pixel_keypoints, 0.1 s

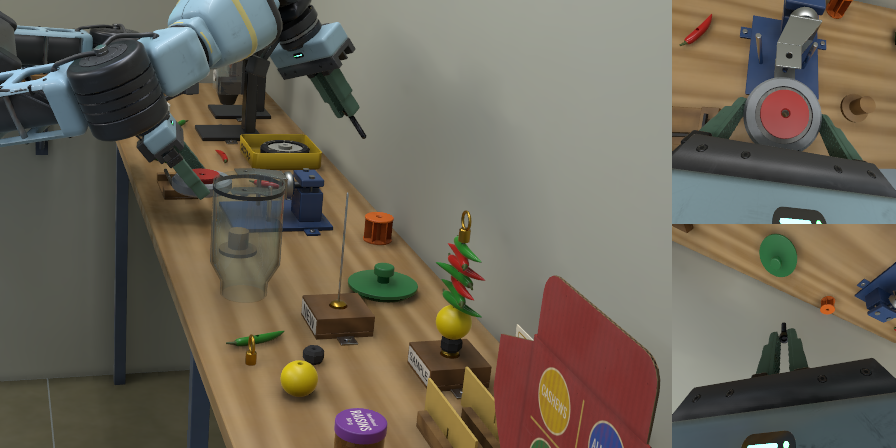R 13 -168 1605, 49 75 44, -71 6 70, 12. L -227 -73 1873, 57 74 36, 14 34 -93, 99. Base. Camera 643, 8 -94 -33

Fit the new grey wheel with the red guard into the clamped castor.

R466221500515322501501326499 L322350501368448503366418498 B500500500
